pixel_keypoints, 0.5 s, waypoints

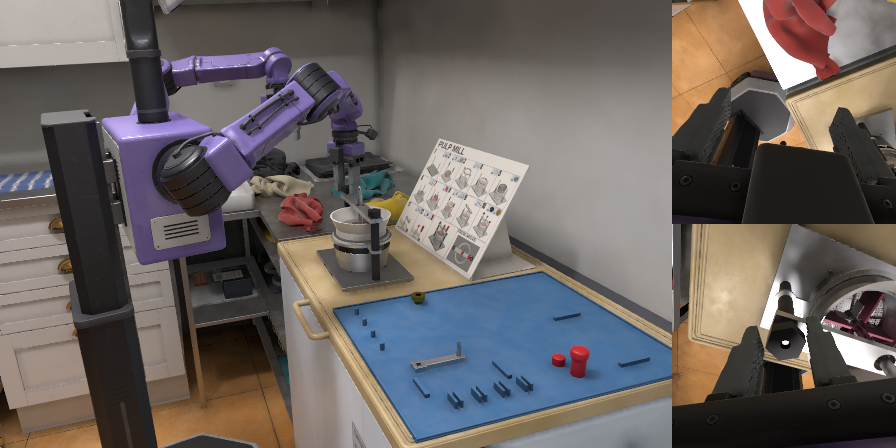R 30 -97 1471, 4 95 32, 71 20 -67, 41. L -166 -267 1674, 4 95 32, 95 6 -30, 94. Base. Camera 567, -5 -95 -32

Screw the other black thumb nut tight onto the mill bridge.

R508378500500447478520442522 L441307500
